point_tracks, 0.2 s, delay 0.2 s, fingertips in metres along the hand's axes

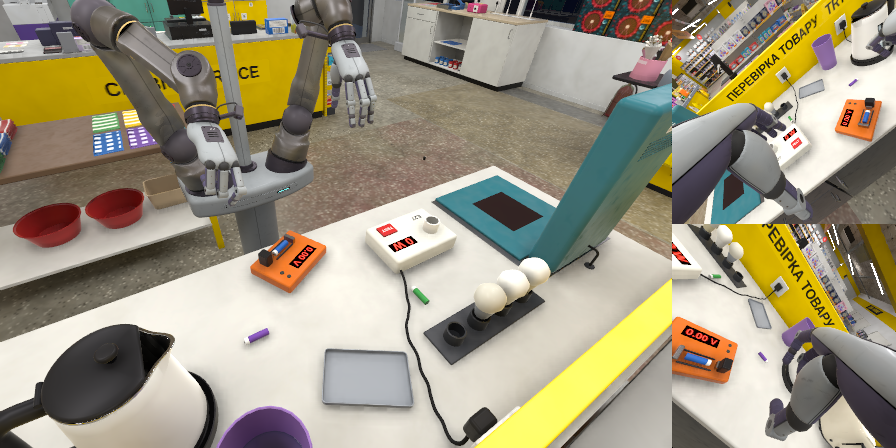R -237 -49 662, -18 89 43, 60 44 -66, 28, tips 17 16 124, 26 85 121, 6 37 98, -11 31 89. L 23 -276 788, -2 77 64, -42 -59 69, 106, tips 17 12 136, 28 -115 137, 6 -116 138, -18 -116 134. Camera 600, 2 -77 -64
0: (221.9, 141.2, 0.611)
1: (215.8, 194.7, 0.678)
2: (224.4, 203.9, 0.646)
3 thumb: (0.017, 0.016, 0.124)
4 index: (0.026, 0.085, 0.121)
5 middle: (0.006, 0.037, 0.098)
6 ring: (-0.011, 0.031, 0.089)
10: (346.7, 56.9, 0.711)
11: (333.7, 102.1, 0.832)
12: (356.3, 120.1, 0.745)
13 thumb: (0.017, 0.012, 0.136)
14 index: (0.028, -0.115, 0.137)
15 middle: (0.006, -0.116, 0.138)
16 ring: (-0.018, -0.116, 0.134)

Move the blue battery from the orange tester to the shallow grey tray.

0: (264.5, 171.7, 0.690)
1: (250.9, 222.1, 0.727)
2: (257.3, 226.0, 0.712)
3 thumb: (0.017, 0.034, 0.112)
4 index: (0.025, 0.068, 0.114)
5 middle: (0.005, 0.036, 0.099)
10: (346.8, 56.9, 0.712)
11: (333.7, 102.1, 0.832)
12: (356.3, 120.1, 0.745)
